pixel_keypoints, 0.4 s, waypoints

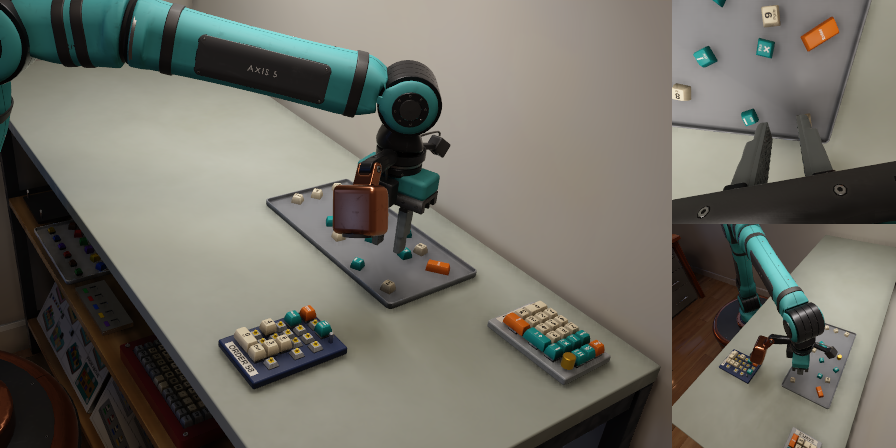R 79 23 1132, -8 86 50, 83 34 -45, 26. Camera 658, 8 -86 -51

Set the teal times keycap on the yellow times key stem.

R578413557561504559577525550
